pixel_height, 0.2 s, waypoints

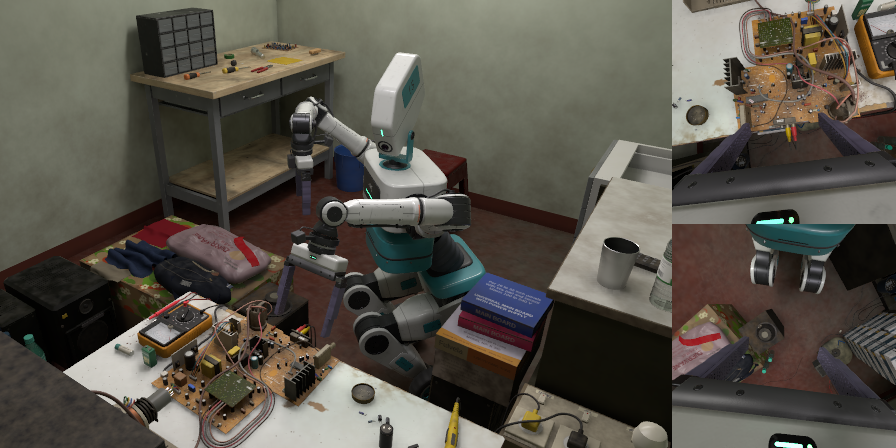R -96 788 1613, 0 100 0, 20 0 -98, 128. L -68 802 1025, -25 91 -34, -81 0 59, 125. Camera 866, 1 47 88, 100 -1 0

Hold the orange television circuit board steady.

R302201079 L302331029500500500445
